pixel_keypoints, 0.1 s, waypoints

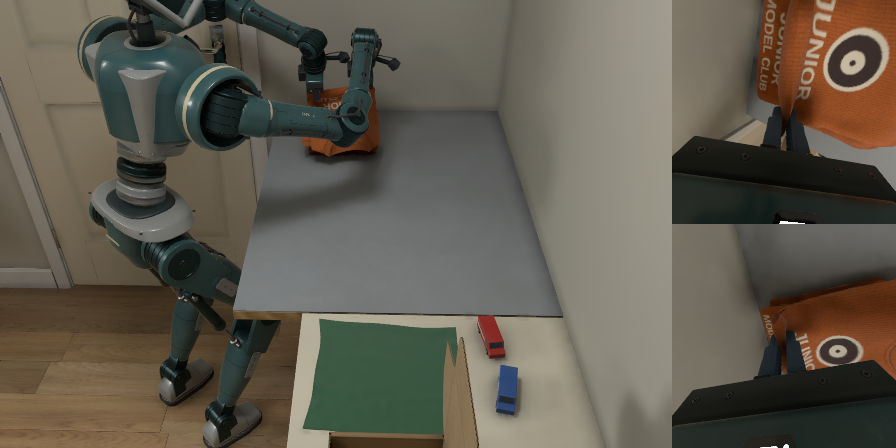R 78 -387 1900, 1 44 90, 3 90 -44, 8. L -57 -375 1898, 2 46 89, 2 89 -46, 8. Base. Camera 1799, -2 -79 -61

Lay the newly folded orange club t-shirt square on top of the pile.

R527262510525298508526307510 L478267509479313510479304508 B500500500
